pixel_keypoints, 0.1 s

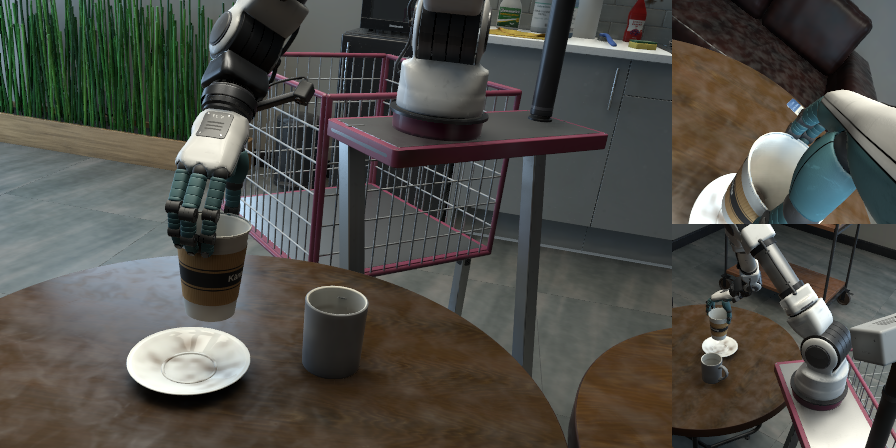R -137 9 762, -10 95 30, -19 27 -94, 75, tips 16 2 125, 21 92 126, 4 93 125, -12 89 121. Camera 1117, 9 -93 -36

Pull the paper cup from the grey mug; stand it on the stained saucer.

R369399510377532501351566521t500505500i500498500m500498500r500498500
